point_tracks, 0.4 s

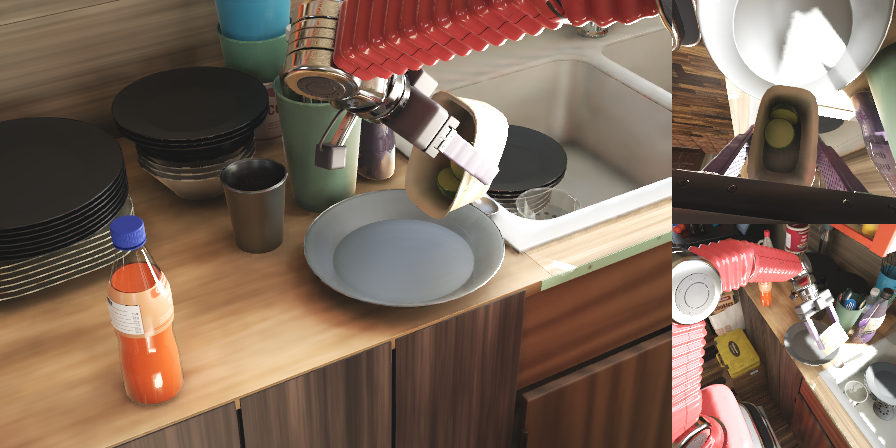R 141 -83 1187, 55 30 78, -60 -51 62, 85. Camera 1642, -3 -82 -57
0: (405.3, 111.7, 1.094)
1: (487.9, 173.2, 1.154)
2: (427.2, 131.1, 1.219)

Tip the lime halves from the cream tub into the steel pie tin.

0: (387.0, 136.2, 1.091)
1: (481.8, 169.0, 1.152)
2: (423.7, 132.4, 1.210)
